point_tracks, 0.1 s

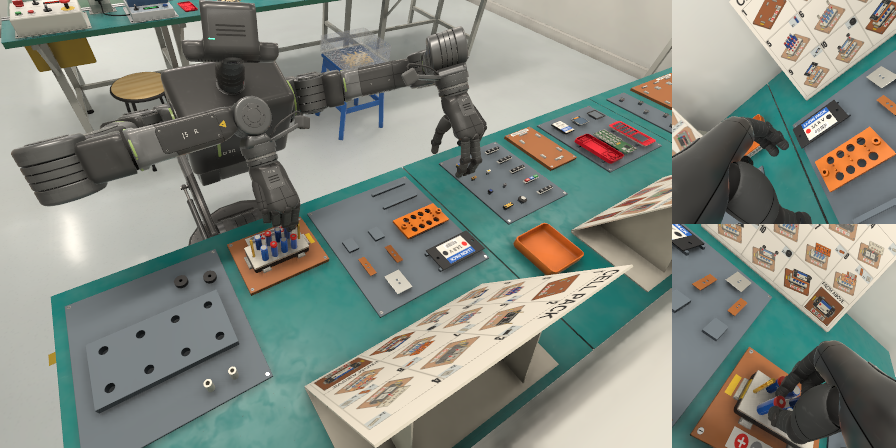R -104 -1 755, -5 66 75, 51 66 -55, 3, tips 15 34 124, 16 58 125, 7 45 63, -10 43 56, -22 41 51. L 249 -142 796, -5 66 75, -50 -66 55, 73, tips 15 -3 124, 24 -91 125, 6 -91 125, -10 -41 66, -21 -39 60. Base. Camera 639, 5 -66 -75
0: (282.1, 179.4, 0.665)
1: (283.3, 219.0, 0.761)
2: (287.9, 226.0, 0.749)
3: (0.015, 0.034, 0.124)
4: (0.016, 0.058, 0.125)
5: (0.007, 0.045, 0.063)
6: (-0.010, 0.043, 0.056)
7: (-0.022, 0.041, 0.051)
10: (465.1, 110.1, 0.706)
11: (434.0, 147.3, 0.821)
12: (462.6, 171.0, 0.770)
13: (0.015, -0.003, 0.124)
14: (0.024, -0.091, 0.125)
15: (0.006, -0.091, 0.125)
16: (-0.010, -0.041, 0.066)
17: (-0.021, -0.039, 0.060)
base: (0.000, 0.000, 0.000)

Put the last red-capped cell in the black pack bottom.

0: (282.5, 181.1, 0.669)
1: (283.8, 220.5, 0.764)
2: (288.0, 227.0, 0.753)
3: (0.016, 0.045, 0.120)
4: (0.018, 0.047, 0.121)
7: (-0.021, 0.041, 0.051)
10: (465.0, 110.2, 0.706)
11: (433.9, 147.3, 0.822)
12: (462.7, 171.2, 0.770)
13: (0.015, -0.002, 0.124)
16: (-0.010, -0.041, 0.065)
